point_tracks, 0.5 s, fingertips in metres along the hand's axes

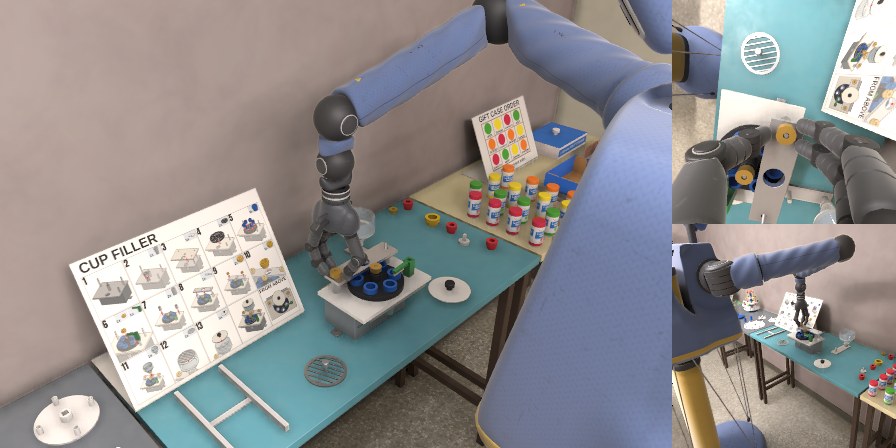R 2 100 1361, 1 86 51, -80 -30 52, 30, tips 0 -27 176, 15 25 177, -15 26 178. Base. Camera 961, -1 -86 -52
0: (335.3, 221.5, 1.299)
1: (345.1, 271.2, 1.348)
2: (327.1, 263.7, 1.374)
3 thumb: (0.000, -0.027, 0.176)
4 index: (0.015, 0.025, 0.177)
5 middle: (-0.015, 0.026, 0.178)
base: (0.000, 0.000, 0.000)

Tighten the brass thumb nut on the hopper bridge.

0: (335.1, 222.0, 1.297)
1: (345.1, 271.9, 1.346)
2: (326.7, 264.2, 1.372)
3 thumb: (0.000, -0.028, 0.176)
4 index: (0.015, 0.026, 0.178)
5 middle: (-0.015, 0.027, 0.178)
